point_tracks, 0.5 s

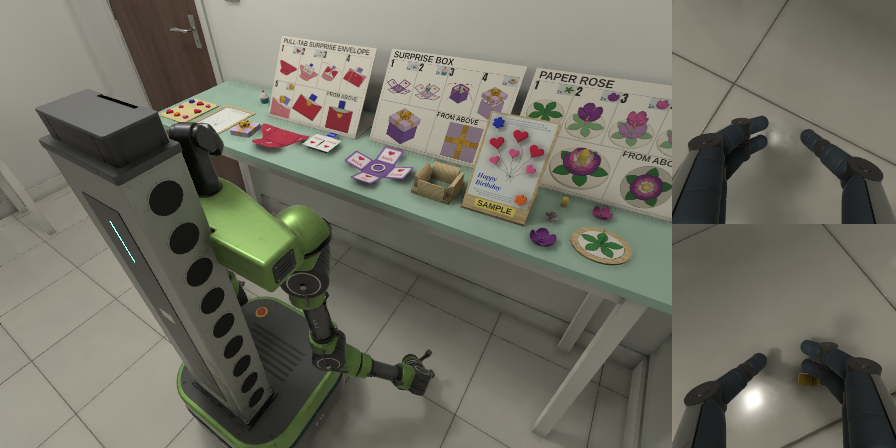R 344 567 1471, 49 37 79, 57 55 -62, 37, tips 0 -28 146, 12 26 147, -12 26 147. L -475 284 1777, 17 33 93, 97 10 -21, 35, tips 0 27 145, 12 -25 147, -12 -25 147. Base. Camera 1446, -7 -75 -65
0: (412.5, 364.9, 1.377)
1: (417.6, 361.6, 1.489)
2: (427.8, 373.0, 1.454)
3: (0.000, -0.028, 0.146)
4: (0.012, 0.026, 0.147)
5: (-0.012, 0.026, 0.147)
10: (223.7, 277.9, 1.666)
11: (240.3, 283.7, 1.771)
12: (229.7, 282.1, 1.783)
13: (0.000, 0.027, 0.145)
14: (0.012, -0.025, 0.147)
15: (-0.012, -0.025, 0.147)
base: (0.000, 0.000, 0.000)

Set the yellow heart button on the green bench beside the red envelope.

0: (407.7, 366.9, 1.370)
1: (413.1, 363.4, 1.482)
2: (423.4, 374.9, 1.447)
3: (0.000, -0.028, 0.145)
10: (223.7, 277.9, 1.666)
11: (240.3, 283.7, 1.771)
12: (229.7, 282.2, 1.783)
